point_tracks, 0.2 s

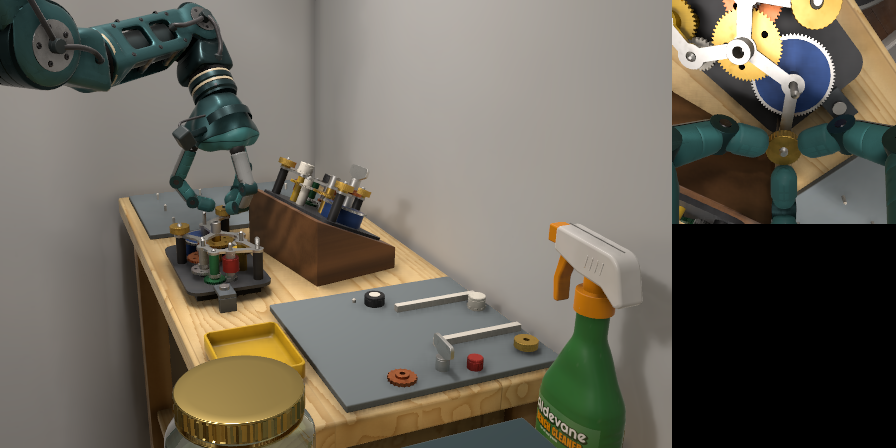R -154 -18 1025, -1 95 32, -63 -25 73, 23, tips 0 -21 137, 17 10 137, -17 10 137. Base. Camera 379, 1 -95 -32
0: (219.4, 123.2, 0.986)
1: (231.6, 213.6, 1.009)
2: (214.9, 206.0, 1.041)
3: (0.000, -0.021, 0.137)
4: (0.017, 0.010, 0.137)
5: (-0.017, 0.010, 0.137)
base: (0.000, 0.000, 0.000)

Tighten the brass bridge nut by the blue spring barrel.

0: (219.4, 123.1, 0.986)
1: (232.1, 213.8, 1.008)
2: (214.5, 205.7, 1.042)
3: (0.000, -0.021, 0.136)
4: (0.018, 0.011, 0.137)
5: (-0.018, 0.010, 0.137)
